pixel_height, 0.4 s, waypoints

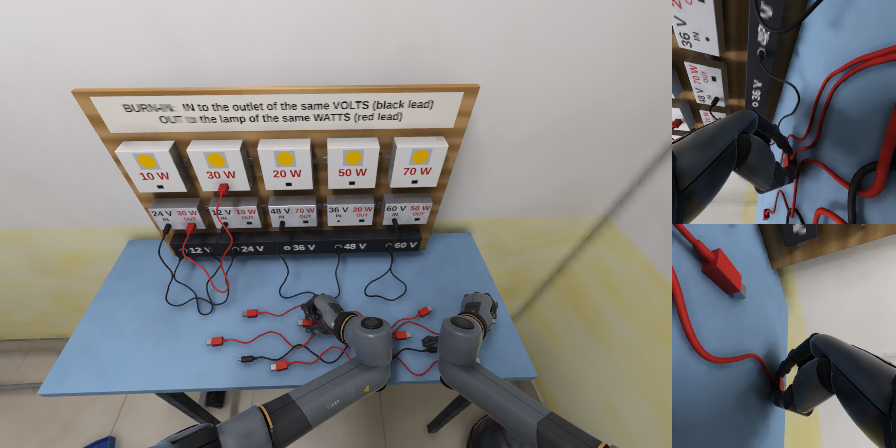R 378 708 351, 66 75 1, 21 -20 96, 6, tips 15 30 124, 25 62 126, 6 44 75, -13 40 66. L -65 708 346, -65 76 -1, 22 19 -96, 7, tips 15 -30 123, 25 -63 125, 6 -44 75, -13 -40 67. Base. Camera 725, 0 72 70, 100 0 0

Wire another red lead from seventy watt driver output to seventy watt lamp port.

R484320013500500500494t504519494i498480492m500500497r500500497 L309321014500500500493t502491498i499511496m500500499r500500499 B500500500
